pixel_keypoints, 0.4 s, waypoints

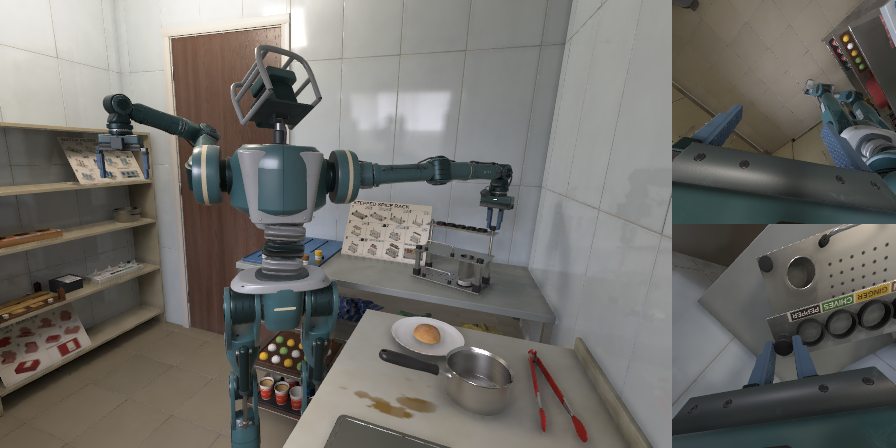R 617 8 1294, -3 98 22, -71 -18 68, 24. L -666 -156 1043, -3 98 22, 97 -2 25, 110. Base. Camera 519, 3 -98 -22

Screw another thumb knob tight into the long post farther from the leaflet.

R660456501662502515649502487 L286366500 B500500500
